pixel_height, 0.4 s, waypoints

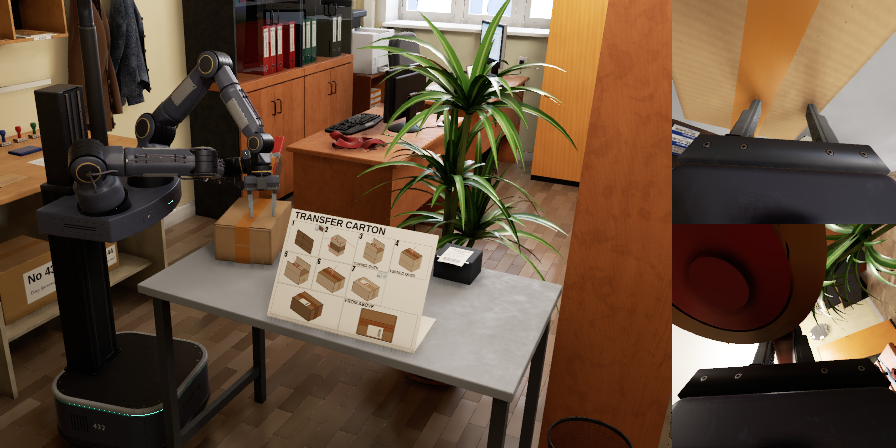R -200 707 2384, 97 -18 14, 9 85 52, 22. L -223 793 2055, 4 96 -29, 99 0 12, 60. Base. Camera 932, 1 37 93, 100 -2 0

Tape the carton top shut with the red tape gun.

R277164201496500501478 L262214131501500500500 B500500500
